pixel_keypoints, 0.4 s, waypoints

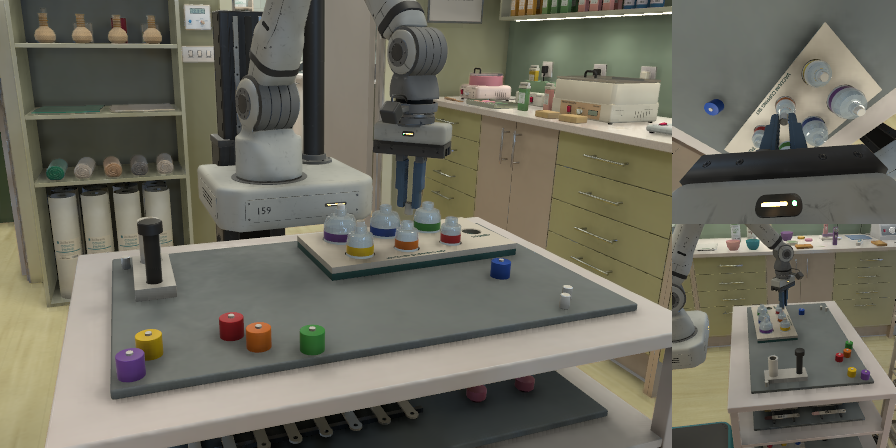R 116 -39 948, -2 96 29, -92 -13 38, 12. Base. Camera 351, 1 -96 -29

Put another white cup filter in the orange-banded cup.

R576350506580465507563461505 B500500500
